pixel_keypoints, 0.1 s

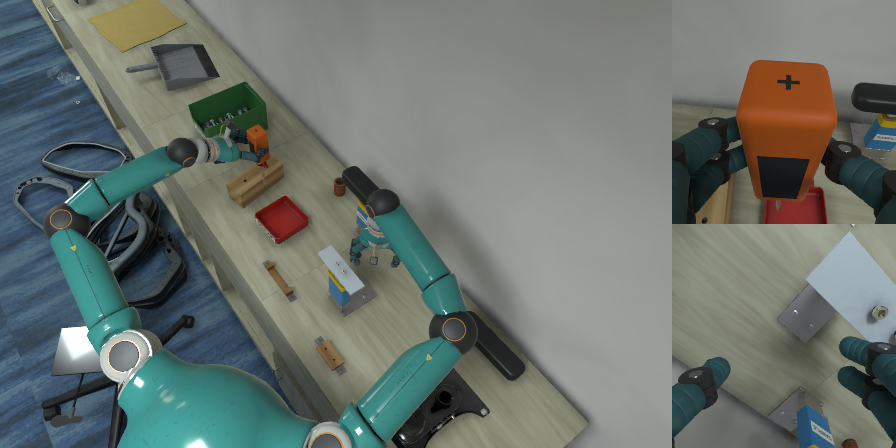R 102 92 1300, 0 56 83, -98 -15 10, 76, tips 0 -47 145, 12 46 147, -12 46 147. L -211 -215 1396, 66 -19 72, 65 63 -43, 35, tips 0 26 145, 12 -26 146, -12 -27 146. Base. Camera 1355, 1 -59 -81

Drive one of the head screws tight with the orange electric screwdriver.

R550520504565566501528549508t500500500i500500500m500500500 L392395482434397484425384480t500468486i500526491m500527490 B500500500
